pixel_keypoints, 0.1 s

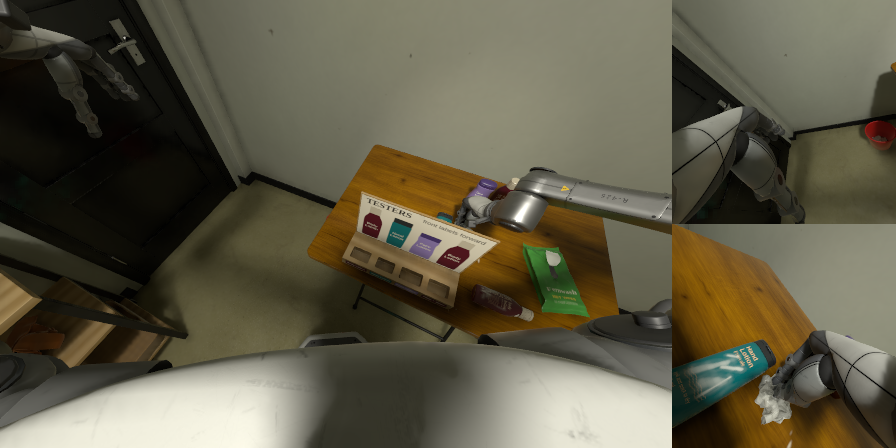R 417 -1 738, 8 55 83, 1 -83 55, 0, tips 17 42 135, 26 55 136, 6 53 137, -11 51 132. L -421 -215 424, 0 55 84, 7 83 -55, 104, tips 9 10 133, 25 -112 135, 6 -113 135, -11 -113 131. Base. Camera 637, 0 -55 -84

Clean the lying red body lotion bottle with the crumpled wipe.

R641461491t502521492i496487495m499493496r500500500 L210209500262359500293304500 B500500500
